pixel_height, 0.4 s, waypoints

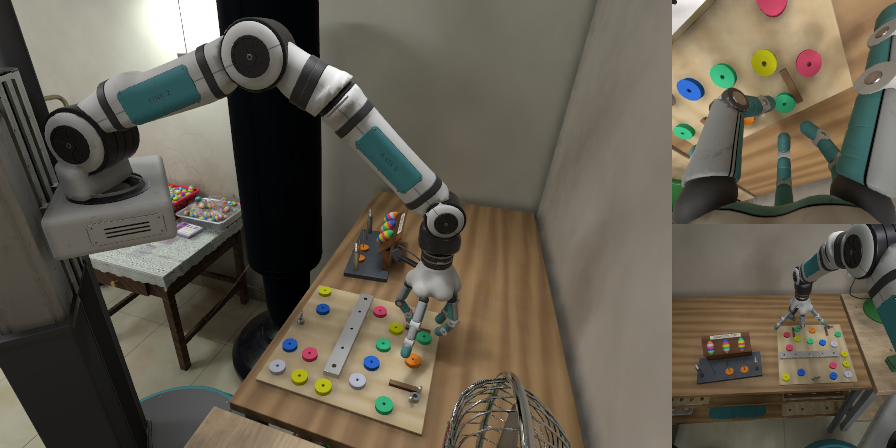R 195 547 608, 0 100 0, 97 0 -25, 43, tips 0 -30 146, 113 -37 129, 17 24 146, -17 24 146, -111 -36 131. Camera 612, 0 46 89, 100 -1 0

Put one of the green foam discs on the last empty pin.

R426320064500500500500t500500500i500499500m500499500r500500500l498499498
